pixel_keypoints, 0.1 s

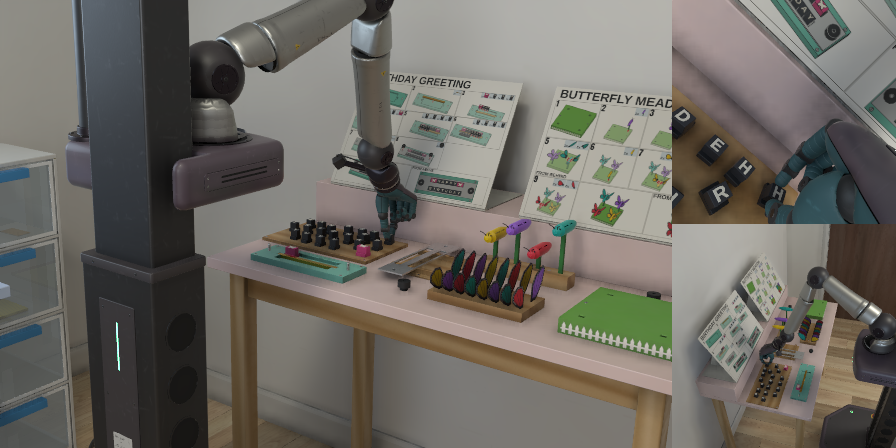R 121 19 2000, -1 96 28, 48 -24 84, 4, tips 15 33 124, 15 61 125, 6 43 74, -10 40 66, -22 39 59. Base. Camera 589, 2 -96 -27

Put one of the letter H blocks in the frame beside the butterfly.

R553436500551515502554512499t500503500i500497500m500500500r500500500l500500500 B500500500
